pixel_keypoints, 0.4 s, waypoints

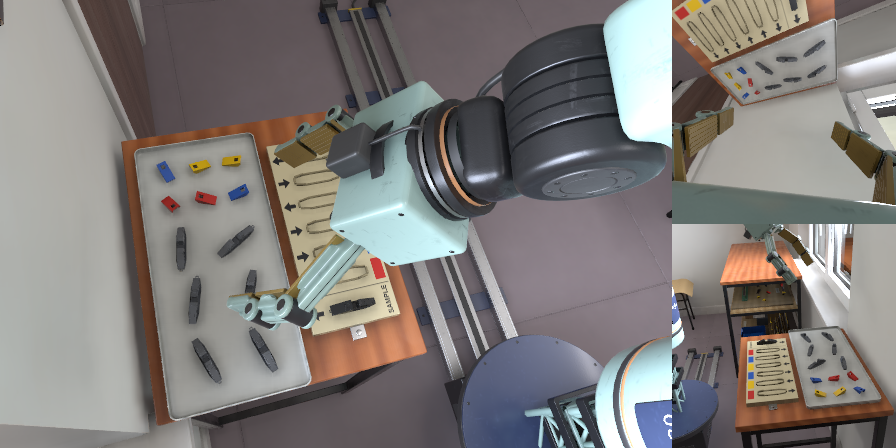R -80 3 545, -69 20 70, -20 87 -45, 176. Base. Camera 805, 13 -40 -91

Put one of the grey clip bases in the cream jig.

R497488500454464500379581489 B500500500
